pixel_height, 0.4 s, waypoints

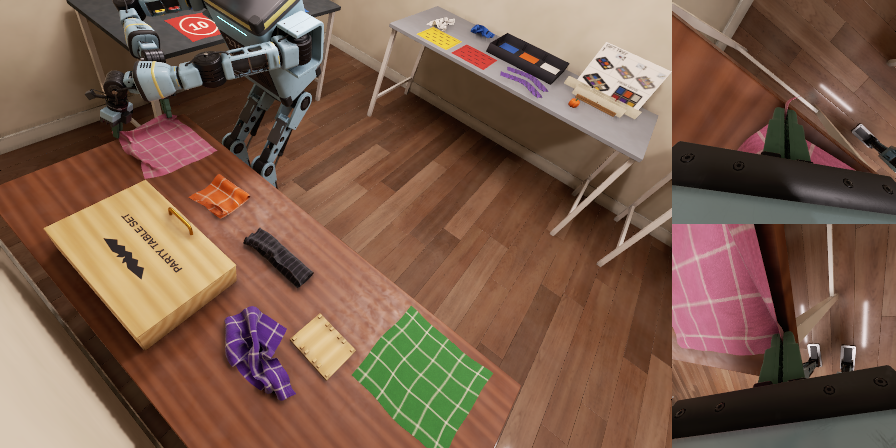R -516 984 1283, 22 90 -39, -74 41 53, 2. L -647 975 1111, -22 97 -5, 26 11 96, 2. Base. Camera 1005, 15 76 63, 98 -19 0

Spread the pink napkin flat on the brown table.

R167113022500499500528 L116133030500500500542 B500500500
